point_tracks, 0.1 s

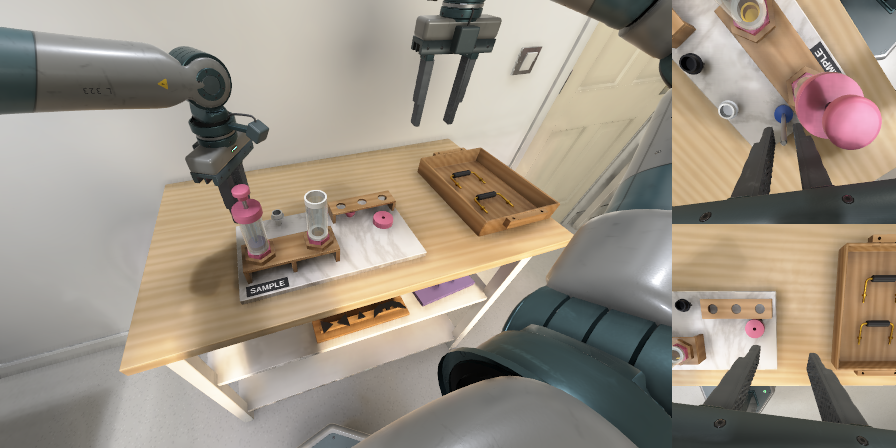R 201 -220 545, 0 71 70, 99 -10 11, 61. L -198 -23 559, 0 71 70, -22 68 -70, 24. Base. Camera 1392, 0 -71 -70
0: (449.6, 48.7, 0.461)
1: (413.1, 117.9, 0.541)
2: (450.0, 115.6, 0.549)
10: (225.8, 162.9, 0.475)
11: (237.1, 219.2, 0.543)
12: (246.8, 205.5, 0.574)
base: (0.000, 0.000, 0.000)

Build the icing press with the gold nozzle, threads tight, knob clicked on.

0: (449.7, 48.6, 0.460)
1: (413.1, 117.9, 0.541)
2: (450.0, 115.6, 0.549)
10: (225.3, 163.3, 0.474)
11: (239.5, 215.5, 0.551)
12: (243.9, 209.2, 0.566)
